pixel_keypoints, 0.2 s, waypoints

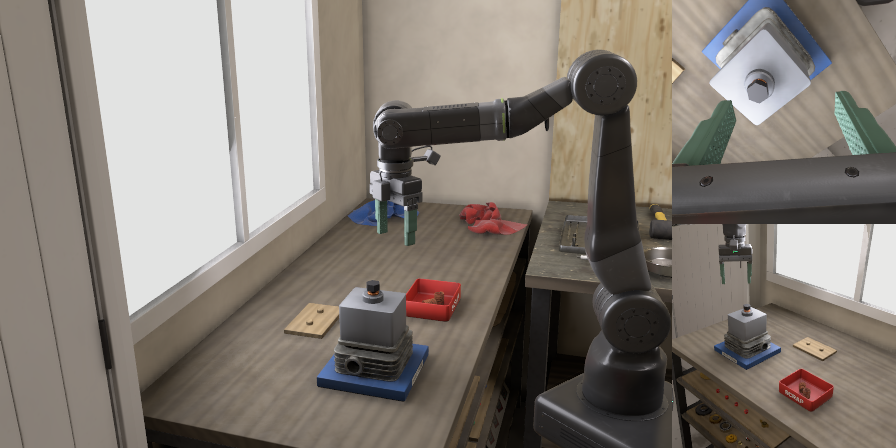R 120 18 1410, 3 95 32, 54 25 -80, 80. Base. Camera 785, -4 -95 -31

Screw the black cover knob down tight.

R566411491552490492583508491 B500500500
